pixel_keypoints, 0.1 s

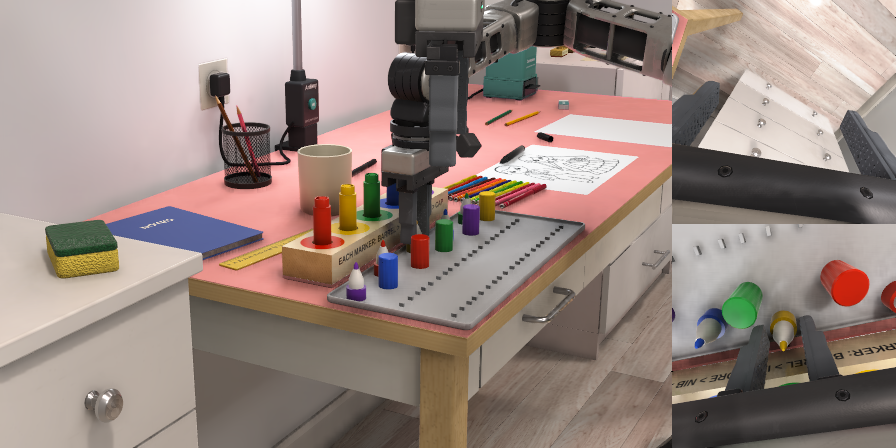R 107 10 1399, 1 95 30, -50 26 -82, 29. L 96 -76 872, 1 95 30, -19 30 -94, 110. Base. Camera 1212, -1 -95 -30

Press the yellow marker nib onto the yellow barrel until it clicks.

R579380500585502500569516500 L614151500 B500500500
